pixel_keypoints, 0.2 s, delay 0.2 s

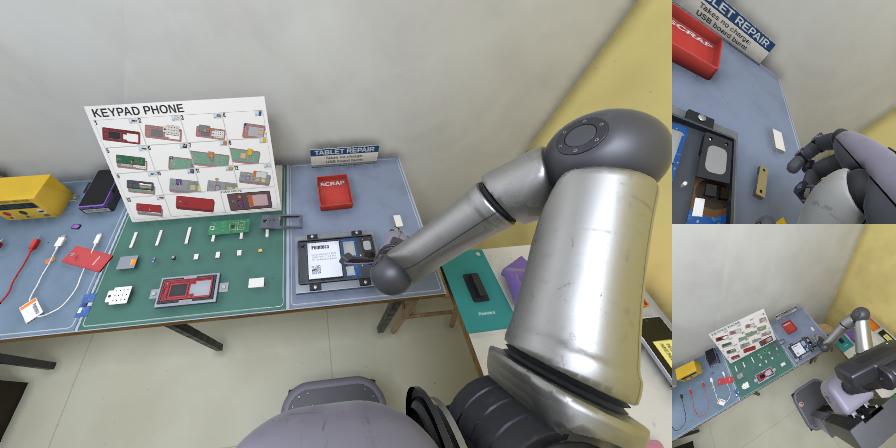R 123 66 651, -2 38 93, 45 -83 34, 28, tips 13 12 90, 13 67 92, 5 36 62, -8 34 55. Base. Camera 1442, 0 -57 -82

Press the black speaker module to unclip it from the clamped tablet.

R536509539529542541528510538t500499501i500500500m500500500r500500500 B500500500
